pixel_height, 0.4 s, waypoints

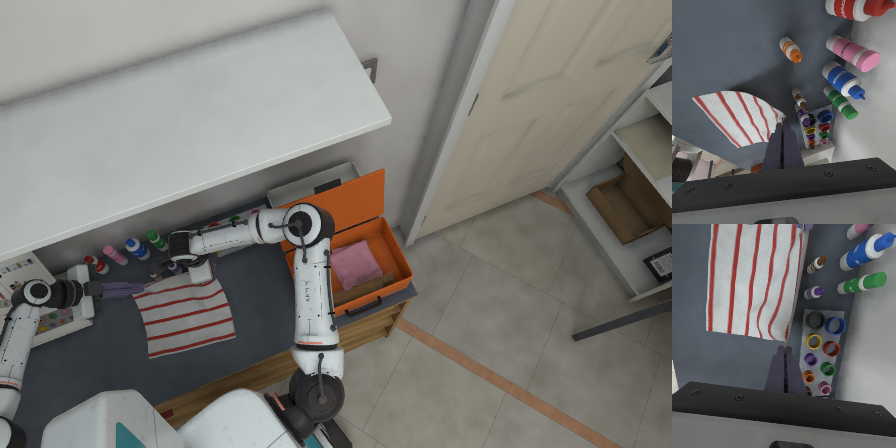R -349 1157 384, -4 99 15, -29 -15 94, 2. L -543 1159 324, 51 81 29, -26 -18 95, 2. Base. Camera 1281, 0 91 40, 100 1 0

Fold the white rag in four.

R212272123500500500501 L137291121502503501501 B500500500
